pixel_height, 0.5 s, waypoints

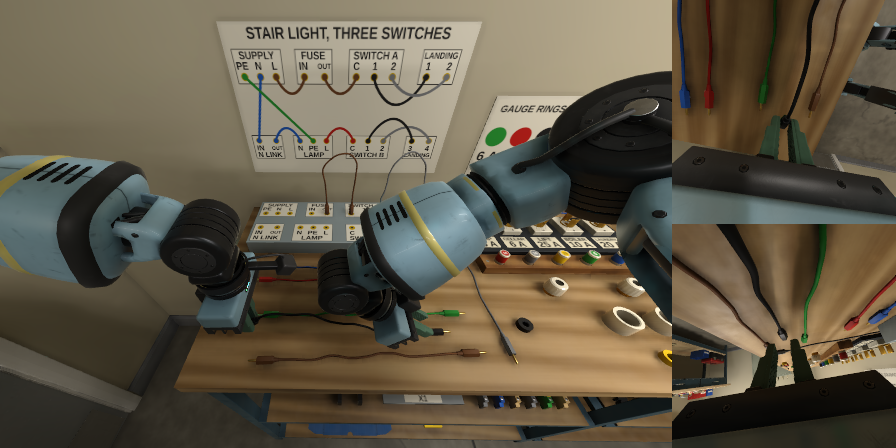R 160 423 195, 73 68 2, -3 0 100, 19. L -155 401 190, 0 100 0, 1 0 -100, 12. Base. Head 0 42. Camera 466, 0 67 74, 100 0 0

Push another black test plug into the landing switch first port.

R432329015500499500500 L248319065500500500488 B500500500 E500500
